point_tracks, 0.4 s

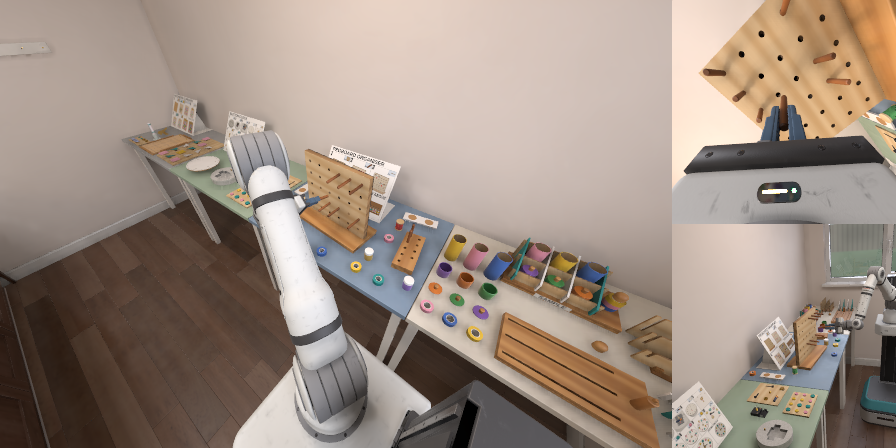R -81 -95 903, 69 -34 64, -51 39 76, 11. Base. Head -51 42. Camera 790, 0 -74 -67
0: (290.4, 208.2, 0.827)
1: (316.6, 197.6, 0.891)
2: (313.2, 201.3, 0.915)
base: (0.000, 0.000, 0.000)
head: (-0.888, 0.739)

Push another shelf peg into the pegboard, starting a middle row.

0: (290.1, 202.7, 0.891)
1: (313.4, 189.7, 0.948)
2: (311.4, 191.3, 0.965)
